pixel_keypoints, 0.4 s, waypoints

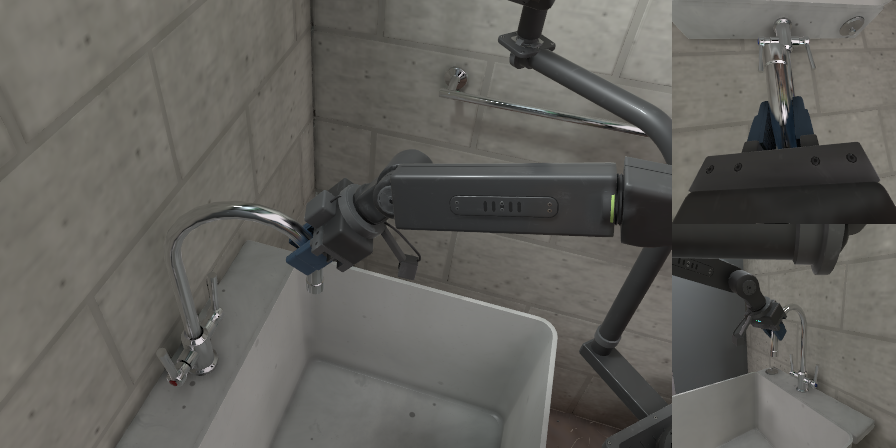R -42 38 787, -67 49 55, -6 71 -70, 23. Camera 1718, 1 -71 -71

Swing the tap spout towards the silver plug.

R523529437463571450457589469
